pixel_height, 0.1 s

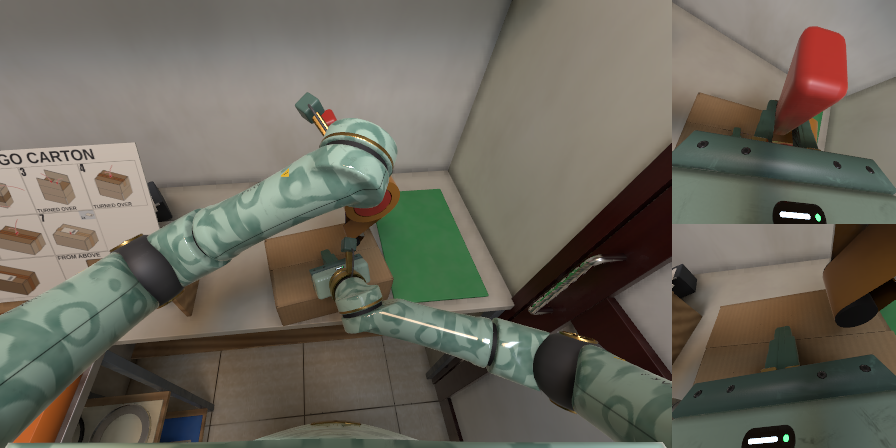R -22 570 378, -32 48 82, 93 0 36, 0. L 12 321 398, -3 62 78, 93 -27 25, 22. Base. Head 0 50. Camera 689, 0 77 64, 100 0 0

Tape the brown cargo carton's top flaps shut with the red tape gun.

R325256111498500499500 L375159365498501505478 B500500500
